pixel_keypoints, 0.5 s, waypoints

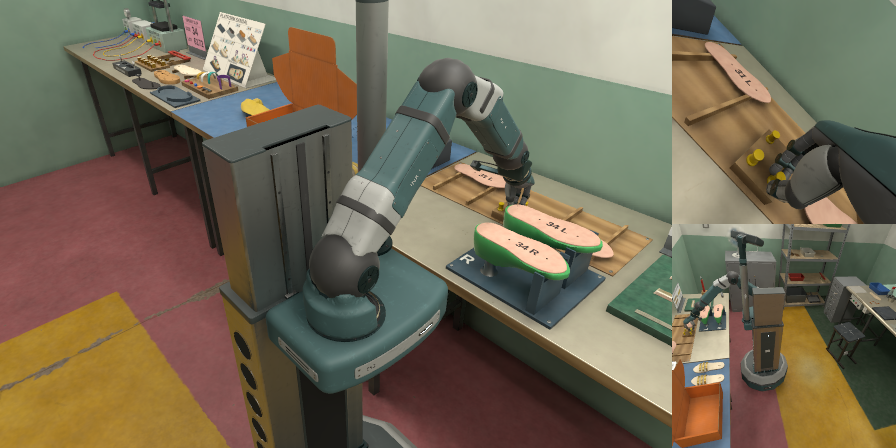R 468 -39 1309, 3 83 55, 71 -41 57, 5, tips 15 35 124, 24 54 125, 7 56 126. Base. Camera 748, -4 -83 -55

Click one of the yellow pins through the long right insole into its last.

R687395465678460469680457465t500503499i499498499m500498499 B500500500
